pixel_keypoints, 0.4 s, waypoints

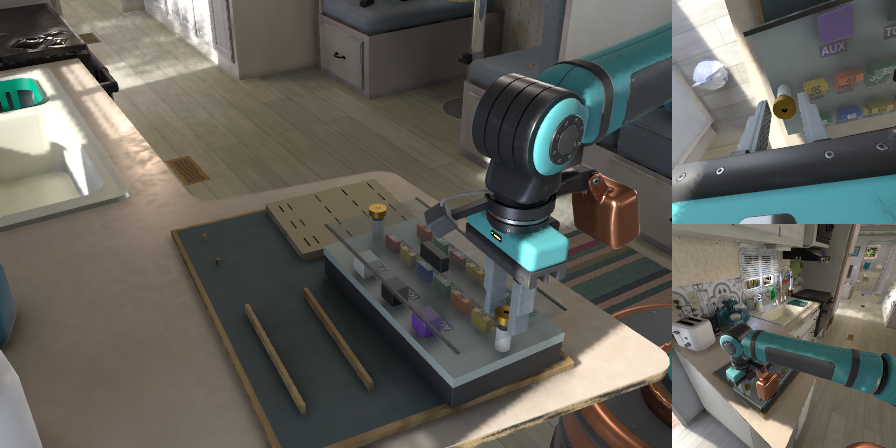R 189 98 799, 3 86 52, -43 -46 78, 32. Camera 608, -3 -86 -51

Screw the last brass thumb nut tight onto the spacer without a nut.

R679490500673636516663622485
